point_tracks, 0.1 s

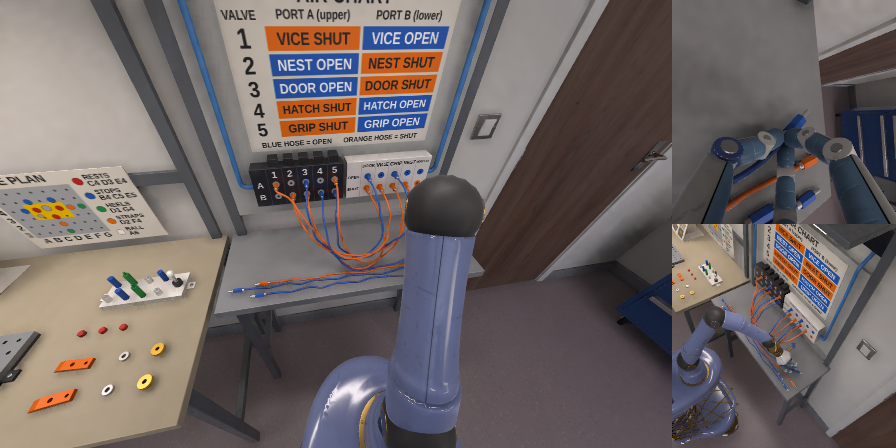R 365 58 814, 53 26 81, 84 1 -55, 2, tips 0 -9 147, 7 4 146, -8 7 148. Base. Head -10 41. Camera 617, 0 -75 -66
0: (429.5, 231.3, 0.716)
1: (432.2, 238.7, 0.820)
2: (438.9, 239.0, 0.808)
3: (0.000, -0.009, 0.147)
4: (0.007, 0.004, 0.146)
5: (-0.008, 0.007, 0.148)
base: (0.000, 0.000, 0.000)
head: (-0.176, 0.717)

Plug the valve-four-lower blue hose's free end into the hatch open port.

0: (442.3, 228.6, 0.698)
1: (441.7, 235.3, 0.805)
2: (447.9, 235.2, 0.796)
3: (0.000, -0.004, 0.144)
5: (0.001, 0.000, 0.142)
